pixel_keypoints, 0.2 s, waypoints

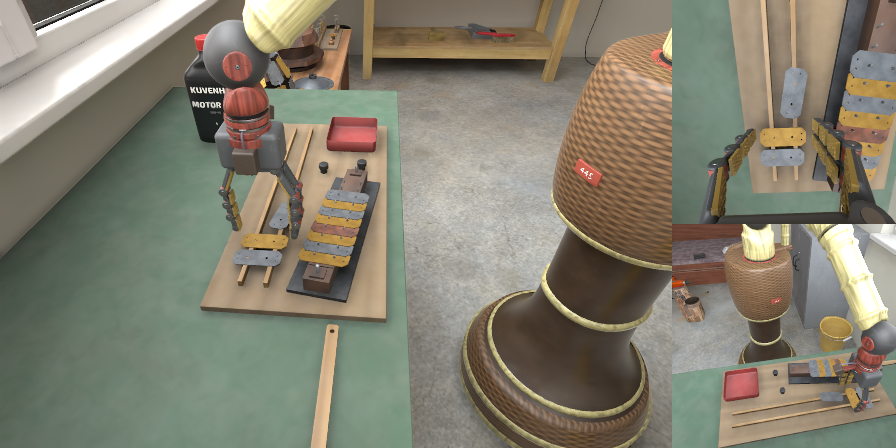R -120 -2 697, 2 76 65, 100 5 -8, 89. Camera 504, -2 -76 -65

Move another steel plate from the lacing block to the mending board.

R437374494414465495477472491
